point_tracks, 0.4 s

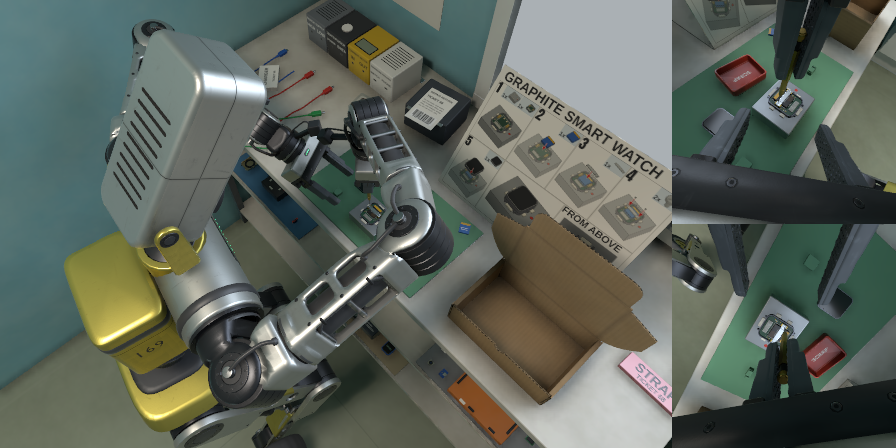R 67 -82 1072, 5 50 87, 5 -87 50, 8. L 9 -83 1105, 76 54 35, -37 81 -44, 70. Base. Camera 1017, -5 -50 -86
0: (367.4, 147.6, 0.968)
1: (367.1, 189.2, 1.065)
2: (367.4, 177.9, 1.079)
10: (295.4, 151.2, 1.062)
11: (331.5, 200.8, 1.085)
12: (347.0, 168.3, 1.125)
base: (0.000, 0.000, 0.000)

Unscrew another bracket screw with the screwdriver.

0: (368.4, 146.2, 0.970)
1: (364.3, 184.9, 1.071)
2: (371.7, 179.8, 1.076)
10: (295.5, 151.3, 1.063)
11: (331.6, 200.9, 1.085)
12: (347.1, 168.4, 1.125)
